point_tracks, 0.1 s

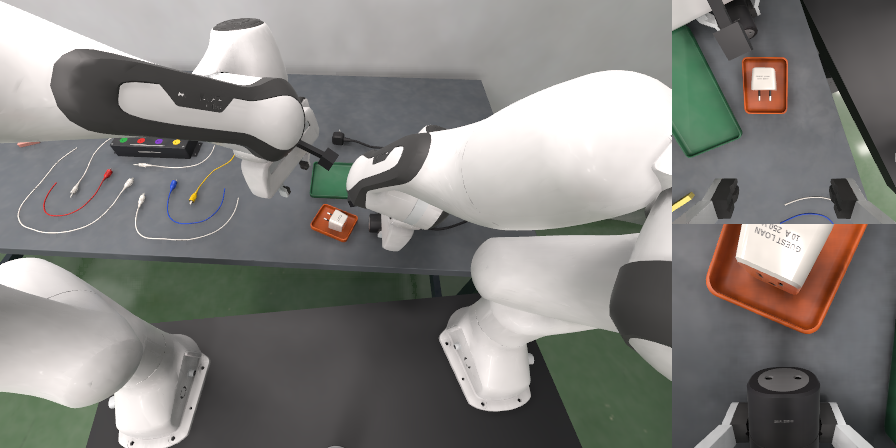R 113 -4 756, -26 52 81, 5 -83 55, 45. L -84 -98 635, 17 61 77, -43 75 -50, 68. Camera 652, 0 -55 -83
0: (402.4, 191.7, 0.659)
1: (381.5, 232.6, 0.739)
2: (380.7, 210.8, 0.774)
10: (275.4, 125.4, 0.542)
11: (282.8, 190.3, 0.613)
12: (304.3, 161.4, 0.657)

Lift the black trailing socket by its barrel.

0: (404.2, 188.7, 0.655)
1: (382.7, 228.4, 0.737)
2: (382.0, 210.0, 0.767)
10: (279.9, 129.0, 0.548)
11: (286.8, 192.9, 0.619)
12: (307.7, 164.1, 0.663)
